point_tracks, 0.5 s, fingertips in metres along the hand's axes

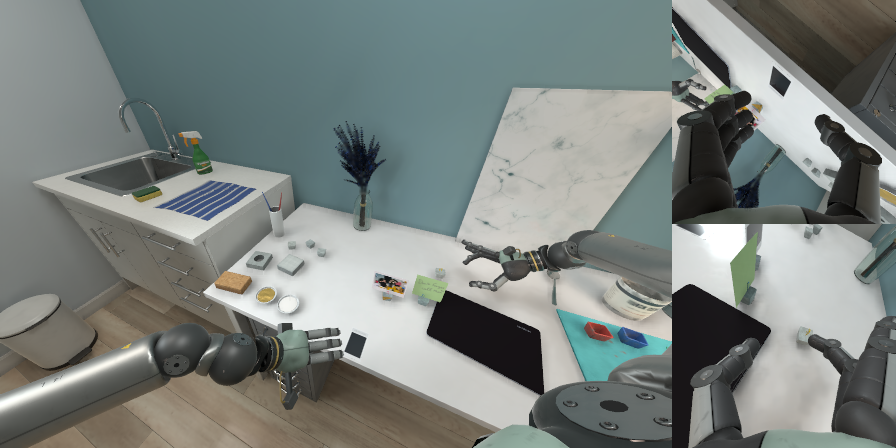R 442 157 731, -78 31 54, 8 -81 58, 57, tips 0 -38 145, 23 100 131, 0 36 146, -23 100 131. L -34 302 553, 61 31 73, -78 41 47, 74, tips 0 46 145, 23 -45 147, 0 -45 147, -23 -45 147. Camera 651, 0 -82 -57
0: (515.2, 263.3, 0.666)
1: (473.8, 282.6, 0.708)
2: (467.3, 260.6, 0.753)
3 thumb: (0.000, -0.038, 0.145)
4 index: (0.023, 0.100, 0.131)
5 middle: (0.000, 0.036, 0.146)
6 ring: (-0.023, 0.100, 0.131)
10: (283.5, 350.2, 0.465)
11: (307.4, 347.9, 0.575)
12: (336.0, 342.3, 0.531)
13 thumb: (0.000, 0.046, 0.145)
14 index: (0.023, -0.045, 0.147)
15 middle: (0.000, -0.045, 0.147)
16 ring: (-0.023, -0.045, 0.147)

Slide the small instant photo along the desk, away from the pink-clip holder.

0: (496.3, 267.5, 0.728)
1: (454.7, 276.3, 0.773)
2: (455.4, 259.2, 0.824)
3 thumb: (0.000, -0.040, 0.145)
4 index: (0.023, 0.103, 0.129)
5 middle: (0.000, 0.037, 0.146)
6 ring: (-0.023, 0.104, 0.128)
10: (303.5, 364.2, 0.495)
11: (323.1, 367.9, 0.594)
12: (344.7, 342.5, 0.582)
13 thumb: (0.000, 0.047, 0.145)
